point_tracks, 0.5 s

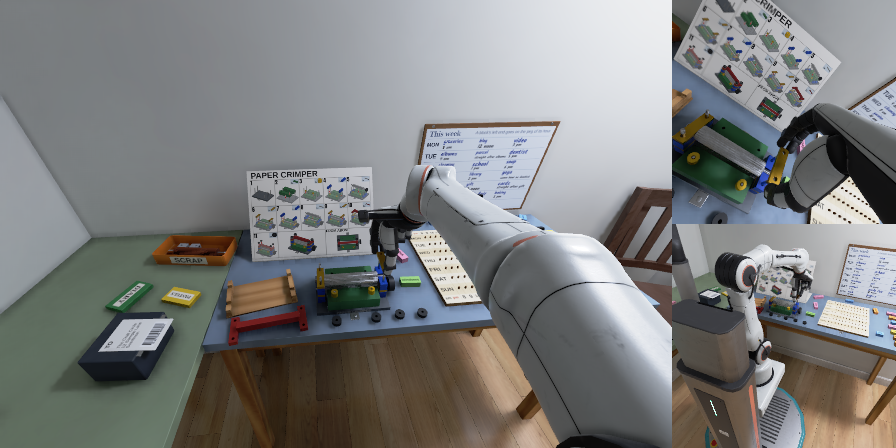R 127 90 690, -1 84 54, -10 -54 84, 67, tips 21 20 177, 33 108 178, 9 108 178, -14 61 79, -32 59 72. Base. Camera 577, 0 -84 -54
0: (387.6, 218.2, 0.625)
1: (386.4, 267.3, 0.653)
2: (378.3, 246.4, 0.726)
3: (0.021, 0.020, 0.177)
4: (0.033, 0.108, 0.178)
5: (0.009, 0.108, 0.178)
6: (-0.014, 0.061, 0.079)
7: (-0.032, 0.059, 0.072)
base: (0.000, 0.000, 0.000)

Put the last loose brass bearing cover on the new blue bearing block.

0: (386.7, 220.6, 0.628)
1: (385.0, 267.4, 0.662)
2: (378.4, 249.9, 0.723)
3: (0.022, 0.033, 0.175)
4: (0.033, 0.103, 0.177)
5: (0.009, 0.101, 0.177)
6: (-0.014, 0.062, 0.079)
7: (-0.031, 0.059, 0.073)
